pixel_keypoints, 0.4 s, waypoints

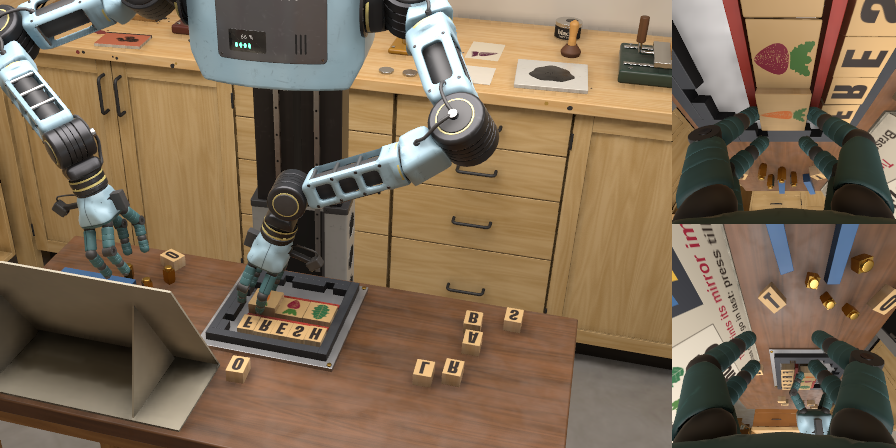R -365 58 1572, 31 86 40, 27 -49 83, 57, tips 19 -37 131, 19 37 131, -19 36 131, -19 -36 131. L -141 123 1622, -30 77 56, -28 49 -83, 46, tips 19 30 131, 19 -32 131, -19 -25 131, -19 25 131. Base. Camera 991, 0 -86 -51

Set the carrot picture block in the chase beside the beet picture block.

R261459500280565502300533499t500500500i500500500m500500500r500500500 L438524500414617499428585501t500504500i500497500m500496500r500504500 B501500500
